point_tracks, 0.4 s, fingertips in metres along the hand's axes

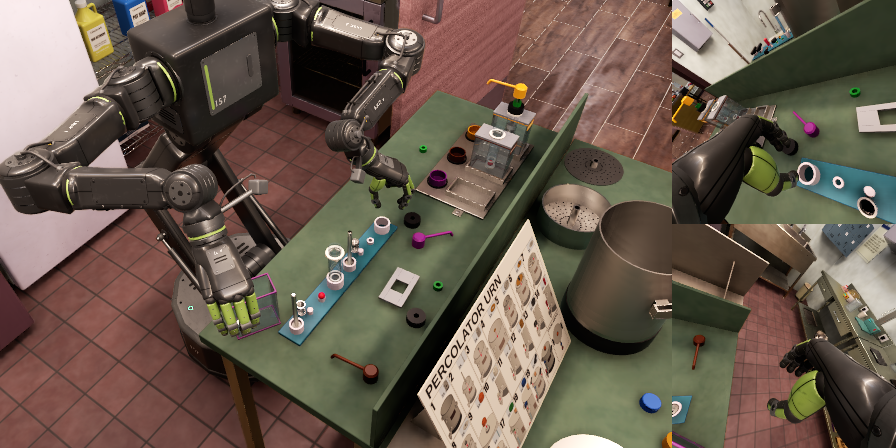R -156 141 973, 1 69 72, 47 64 -61, 50, tips 15 14 124, 21 79 125, 4 80 125, -12 80 122, -27 82 109. L 126 -50 1373, 1 68 73, -100 6 -4, 39, tips 14 -20 124, 24 -74 126, 6 -73 126, -10 -41 66, -21 -39 60. Base. Camera 1066, -1 -69 -73
0: (230.8, 261.4, 0.886)
1: (233.3, 292.8, 0.994)
2: (248.9, 323.5, 0.951)
3 thumb: (0.015, 0.014, 0.124)
4 index: (0.021, 0.079, 0.125)
5 middle: (0.004, 0.080, 0.125)
6 ring: (-0.012, 0.080, 0.122)
7 little: (-0.027, 0.082, 0.109)
10: (391.6, 163.1, 1.286)
11: (376.3, 202.6, 1.372)
12: (401.1, 201.0, 1.375)
13 thumb: (0.014, -0.020, 0.124)
14 index: (0.024, -0.074, 0.126)
15 middle: (0.006, -0.073, 0.126)
16 ring: (-0.010, -0.041, 0.066)
17 little: (-0.021, -0.039, 0.060)
base: (0.000, 0.000, 0.000)

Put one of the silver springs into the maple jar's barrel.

0: (230.7, 261.2, 0.885)
1: (233.2, 292.6, 0.994)
2: (248.8, 323.4, 0.951)
3 thumb: (0.015, 0.015, 0.124)
4 index: (0.021, 0.080, 0.125)
5 middle: (0.004, 0.079, 0.125)
6 ring: (-0.012, 0.081, 0.122)
10: (361.6, 187.5, 1.270)
11: (348.3, 226.6, 1.355)
12: (373.3, 223.4, 1.360)
13 thumb: (0.015, -0.020, 0.124)
16 ring: (-0.010, -0.040, 0.066)
17 little: (-0.021, -0.039, 0.059)
